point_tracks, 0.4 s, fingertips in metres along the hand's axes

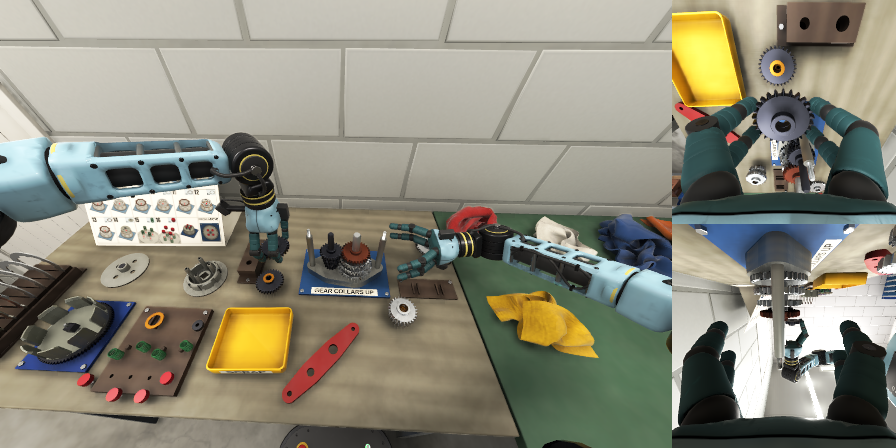R 157 66 561, -98 11 16, -4 70 -71, 112, tips 19 -66 131, 19 66 131, -19 66 131, -19 -66 131. L -144 50 521, 0 71 71, 5 -71 71, 52, tips 19 33 131, 19 -35 131, -19 -35 131, -19 33 131. Base. Head -2 45. Camera 561, 0 -71 -70
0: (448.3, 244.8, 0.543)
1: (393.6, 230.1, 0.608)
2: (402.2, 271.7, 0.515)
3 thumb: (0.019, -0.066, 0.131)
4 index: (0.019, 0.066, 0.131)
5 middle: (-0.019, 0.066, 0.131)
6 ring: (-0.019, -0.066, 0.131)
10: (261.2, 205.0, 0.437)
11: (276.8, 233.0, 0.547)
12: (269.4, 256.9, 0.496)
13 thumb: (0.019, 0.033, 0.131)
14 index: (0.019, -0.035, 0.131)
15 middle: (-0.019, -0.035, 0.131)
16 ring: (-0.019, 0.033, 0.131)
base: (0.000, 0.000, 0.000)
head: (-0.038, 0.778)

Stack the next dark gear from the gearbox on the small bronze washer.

0: (446.2, 245.2, 0.555)
1: (393.2, 227.6, 0.613)
2: (401.1, 268.2, 0.520)
10: (253.7, 239.0, 0.493)
11: (268.4, 260.6, 0.598)
12: (262.4, 279.4, 0.558)
13 thumb: (0.019, 0.022, 0.129)
14 index: (0.019, -0.017, 0.128)
15 middle: (-0.019, -0.018, 0.128)
16 ring: (-0.019, 0.017, 0.128)
